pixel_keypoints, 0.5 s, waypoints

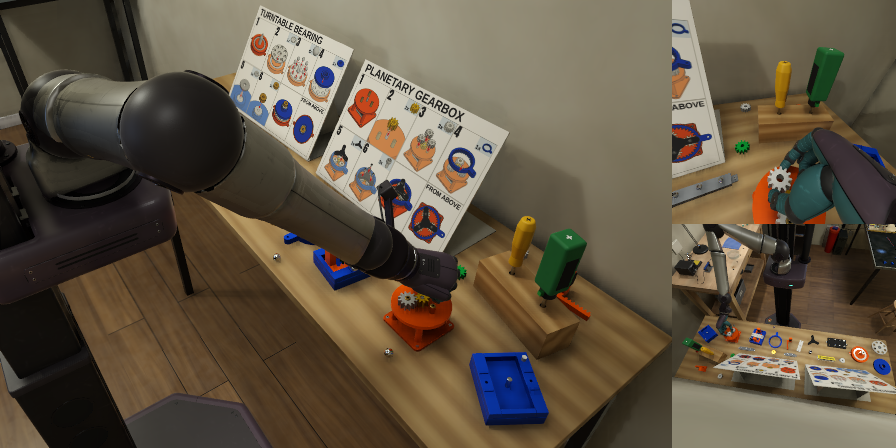R 162 97 924, 4 38 93, 100 6 -6, 15, tips 16 26 124, 15 68 125, 7 45 62, -10 43 56, -22 42 51. Base. Camera 762, 0 -77 -64

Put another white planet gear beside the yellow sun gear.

R602554508585585506597586508t500507499i501494499m500500501r500500500l501500500 B500499500
